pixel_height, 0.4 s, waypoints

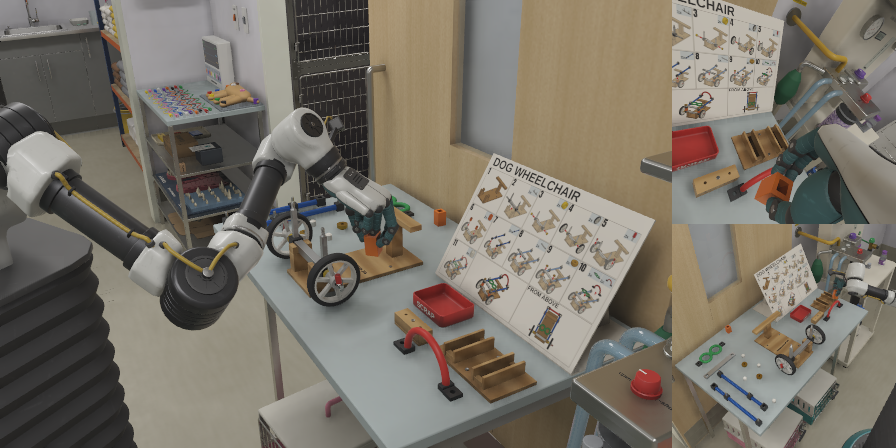R 42 495 1014, 8 99 12, 91 -2 -42, 19, tips 15 28 124, 24 62 125, 6 62 125, -10 42 56, -22 42 51. Base. Camera 734, -2 42 91, 100 5 0

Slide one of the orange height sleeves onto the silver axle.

R343217229496448495485t502519494i498490496m500491496r500500500l501499501 B500500500
